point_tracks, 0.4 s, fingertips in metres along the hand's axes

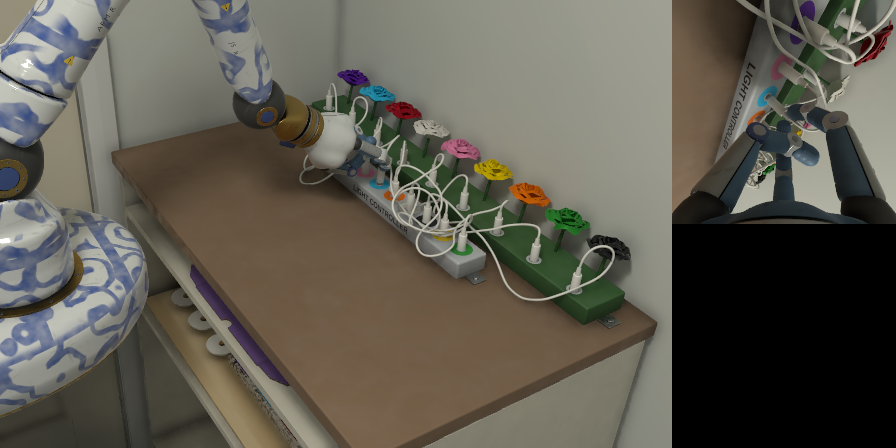R 64 -94 1357, 68 30 67, 55 -81 -20, 20, tips 0 28 102, 12 7 145, -12 6 145. Base. Camera 1585, 4 -83 -55
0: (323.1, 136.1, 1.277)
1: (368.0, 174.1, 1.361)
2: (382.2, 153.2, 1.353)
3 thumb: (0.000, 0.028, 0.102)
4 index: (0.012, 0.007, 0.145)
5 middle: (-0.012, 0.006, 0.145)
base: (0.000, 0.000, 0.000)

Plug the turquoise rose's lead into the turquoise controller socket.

0: (323.1, 136.2, 1.277)
1: (368.2, 173.8, 1.361)
2: (382.1, 153.4, 1.353)
3 thumb: (0.000, 0.029, 0.102)
4 index: (-0.011, -0.004, 0.128)
5 middle: (0.012, -0.006, 0.129)
